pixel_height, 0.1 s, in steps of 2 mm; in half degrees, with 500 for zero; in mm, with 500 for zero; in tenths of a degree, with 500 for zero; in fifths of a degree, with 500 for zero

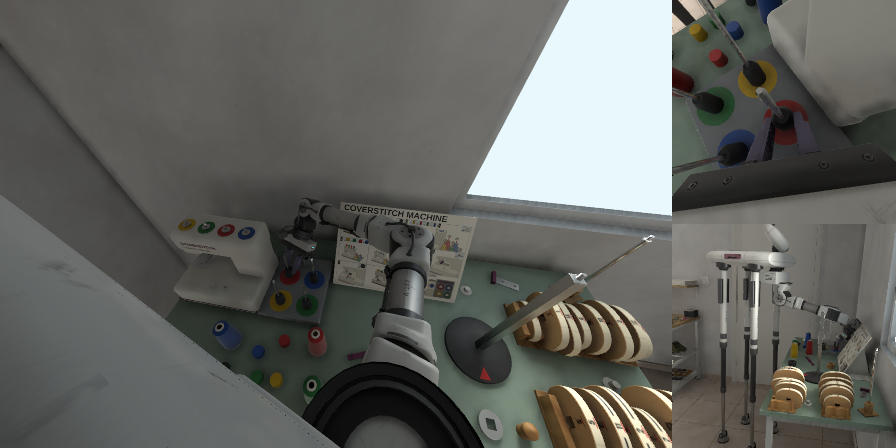R -160 670 439, -34 80 -50, -84 -2 54, 27. Base. Head 29 46. Camera 1479, 0 72 70, 100 0 0

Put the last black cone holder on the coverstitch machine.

R290269399500500500493 B500500500
